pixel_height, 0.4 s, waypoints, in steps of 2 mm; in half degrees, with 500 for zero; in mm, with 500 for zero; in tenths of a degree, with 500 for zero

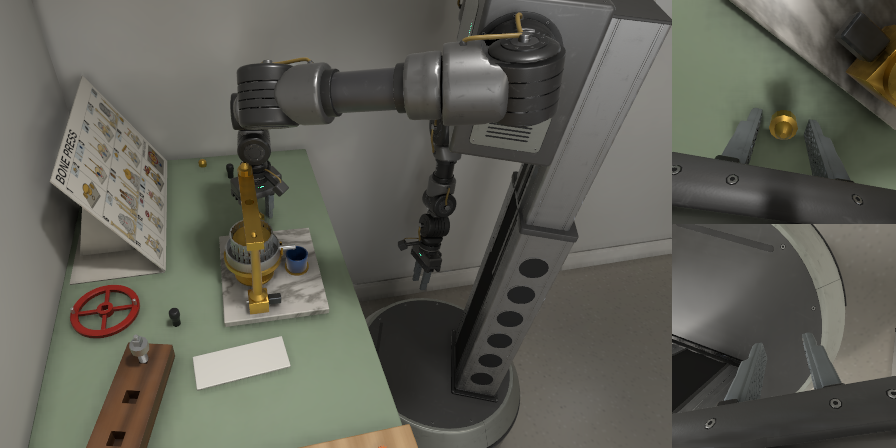R 337 1174 1065, -7 97 -23, -31 19 93, 40. L -143 798 916, 0 100 0, -83 0 -56, 46. Base. Camera 1572, 4 66 75, 100 -6 0

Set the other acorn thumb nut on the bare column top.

R419281199 L258216386500500500460 B500500500
